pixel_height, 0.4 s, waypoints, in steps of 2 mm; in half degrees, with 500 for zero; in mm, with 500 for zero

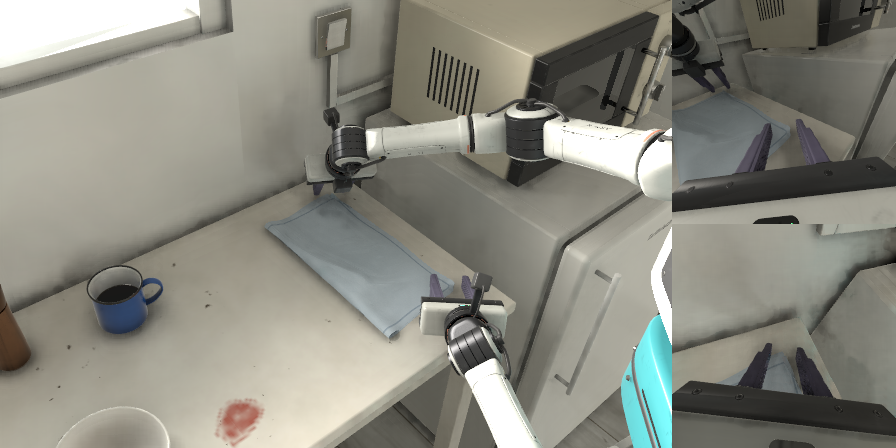R 10 830 1109, -12 79 60, 98 0 20, 45. L 226 831 833, 4 39 92, 100 0 -4, 45. Camera 1606, 2 64 77, 100 -3 0

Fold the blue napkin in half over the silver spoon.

R329170415500500500500 L454278409500500500500
